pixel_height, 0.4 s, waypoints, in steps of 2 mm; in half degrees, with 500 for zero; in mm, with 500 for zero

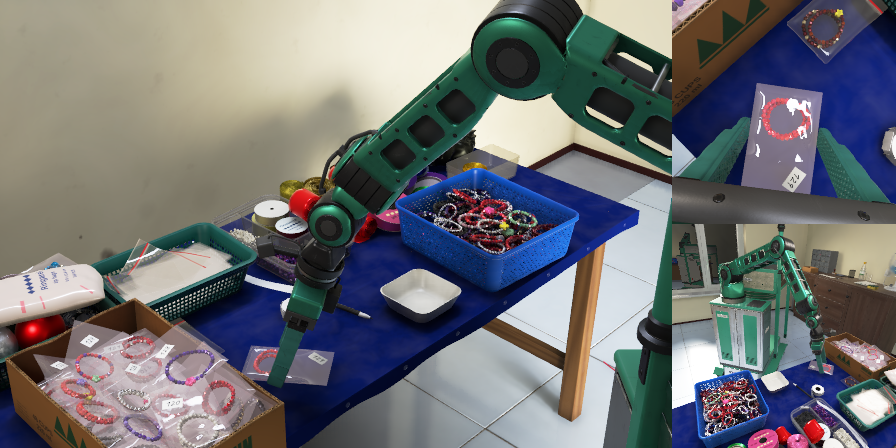R -95 925 1202, -32 95 4, 14 0 99, 84. Camera 1509, -1 49 87, 100 1 0

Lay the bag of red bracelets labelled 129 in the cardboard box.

R259298356500547500495
